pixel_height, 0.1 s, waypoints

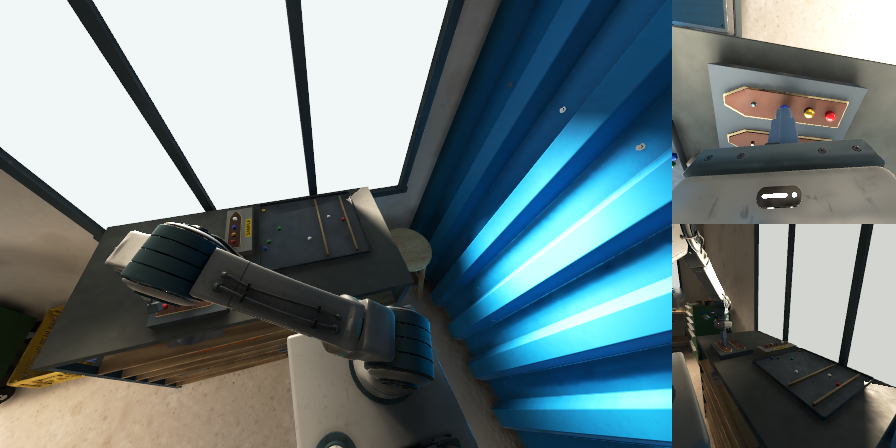R -481 703 276, 0 100 0, -89 0 -45, 0. Base. Camera 770, 0 77 64, 100 0 0

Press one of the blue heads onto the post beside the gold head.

R187299051500500500501
